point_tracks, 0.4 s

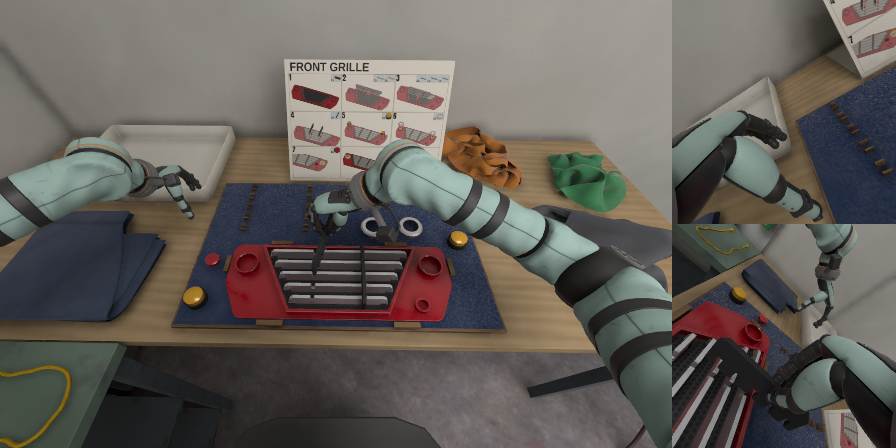R -19 12 525, -12 59 80, -96 -28 6, 2, tips 12 33 105, 17 47 105, 4 47 105. L -312 -54 594, 21 58 79, 18 77 -61, 74, tips 12 4 105, 18 -82 106, 3 -82 105. Base. Head 0 41. Camera 539, 0 -62 -78
0: (332.1, 186.0, 0.429)
1: (330.3, 231.0, 0.524)
2: (319.5, 227.8, 0.526)
3: (0.012, 0.033, 0.105)
4: (0.017, 0.047, 0.105)
5: (0.004, 0.047, 0.105)
10: (150.4, 155.3, 0.500)
11: (188.4, 214.1, 0.566)
12: (194.4, 183.4, 0.623)
13: (0.012, 0.004, 0.105)
14: (0.018, -0.082, 0.106)
15: (0.003, -0.082, 0.105)
base: (0.000, 0.000, 0.000)
head: (-0.001, 0.722)

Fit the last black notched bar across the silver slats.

0: (318.2, 206.6, 0.421)
1: (318.1, 249.3, 0.515)
2: (307.5, 248.2, 0.514)
3: (0.013, 0.042, 0.101)
4: (0.017, 0.041, 0.103)
5: (0.004, 0.043, 0.103)
10: (150.4, 155.4, 0.500)
11: (188.5, 214.2, 0.566)
12: (194.4, 183.4, 0.623)
